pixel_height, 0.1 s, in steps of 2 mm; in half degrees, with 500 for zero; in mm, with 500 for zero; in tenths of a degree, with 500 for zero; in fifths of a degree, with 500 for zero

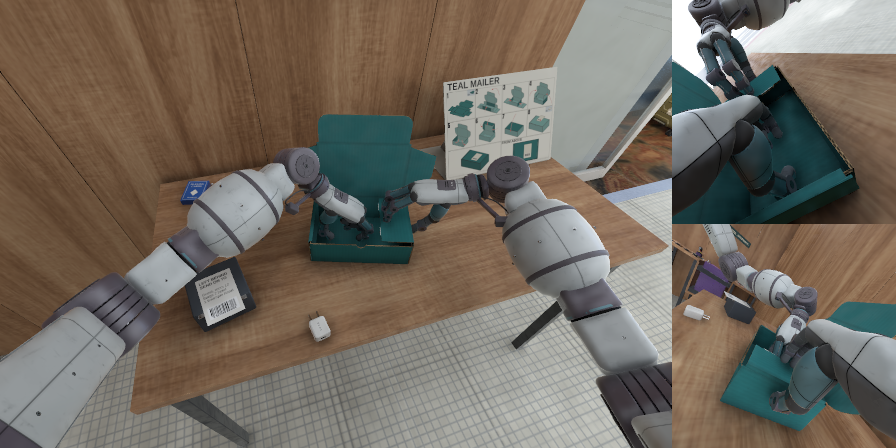R 168 567 531, -47 88 7, -87 -48 11, 59, tips 22 18 153, 30 97 154, 6 97 154. L 25 638 536, 0 100 2, -100 0 6, 36, tips 23 -19 142, 23 -97 143, 8 -54 93. Base. Head 2 48. Camera 1450, 0 74 68, 100 0 0

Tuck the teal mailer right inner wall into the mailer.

R400220437498500489497t499500500i500495500m500499500 L344241397499500501504t502501502i498493502m500500500 B500500500
